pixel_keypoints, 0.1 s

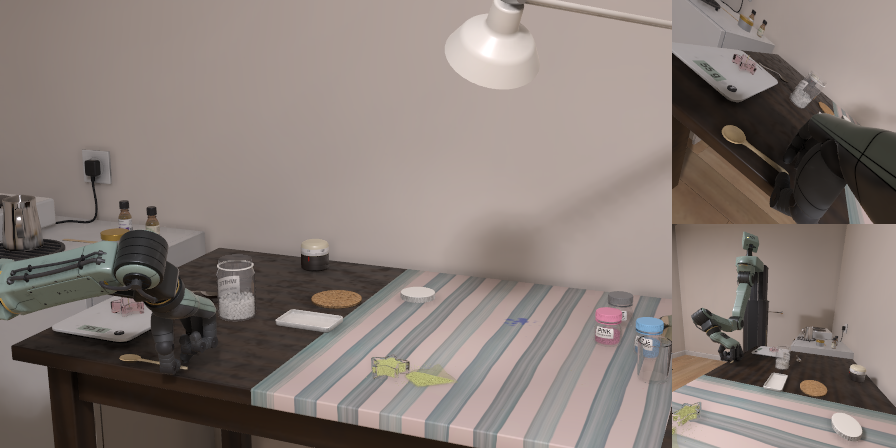R -251 234 1552, 3 96 29, 33 -29 90, 7, tips 22 38 128, 24 75 131, 8 53 89, -14 48 79. Camera 600, -1 -97 -24

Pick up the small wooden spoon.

R341614501342721499352710502t500500500i500500500m500500499r500500500
